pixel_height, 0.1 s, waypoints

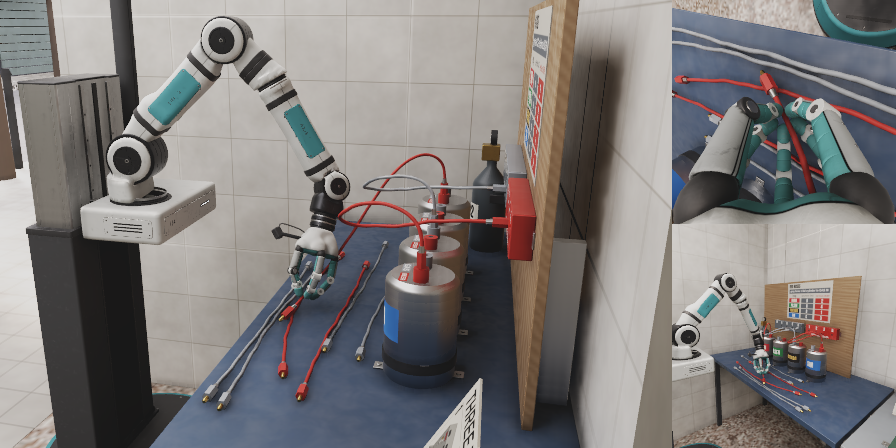R -66 588 1372, -23 88 -41, 77 42 48, 16, tips 0 -16 146, 15 -5 147, 9 13 147, -9 13 146, -15 -5 146. Base. Camera 635, 0 29 96, 100 0 0

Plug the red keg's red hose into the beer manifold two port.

R291282065501502508499t500500500i501500500m500501500r500500500l500500500 B500500500
